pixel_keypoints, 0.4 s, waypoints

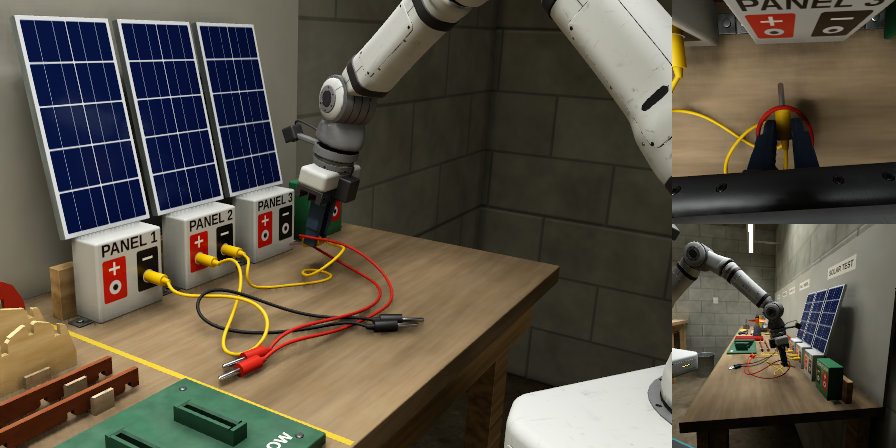R -33 20 1120, -23 91 36, 50 -21 84, 15. Camera 375, 3 -96 -26

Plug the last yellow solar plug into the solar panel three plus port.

R496421493462513511469510499
